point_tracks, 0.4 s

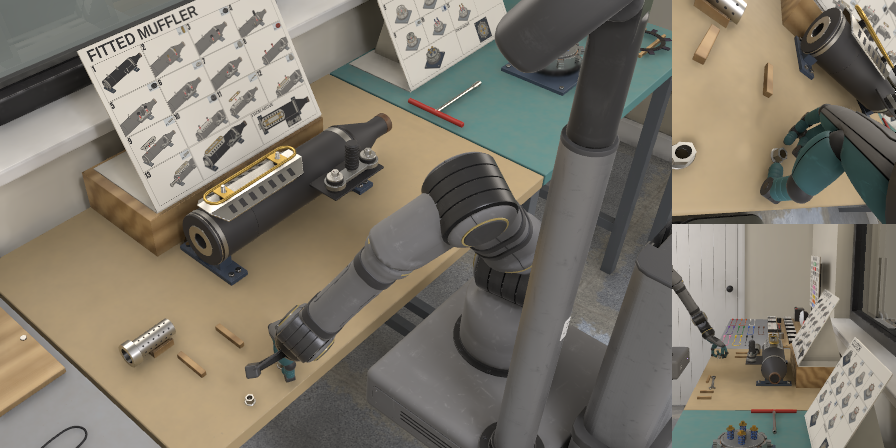R -83 222 1280, 0 75 66, -30 -63 72, 16, tips 14 20 90, 14 60 92, 5 37 63. Base. Camera 1828, 0 -75 -66
0: (279.0, 312.0, 1.201)
1: (285.2, 372.1, 1.267)
2: (279.6, 355.0, 1.293)
3: (0.014, 0.020, 0.090)
4: (0.014, 0.060, 0.092)
5: (0.005, 0.037, 0.063)
base: (0.000, 0.000, 0.000)

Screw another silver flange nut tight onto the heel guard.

0: (279.1, 312.5, 1.202)
1: (284.6, 371.0, 1.271)
2: (280.0, 357.3, 1.291)
3: (0.015, 0.025, 0.090)
4: (0.014, 0.054, 0.092)
5: (0.005, 0.037, 0.062)
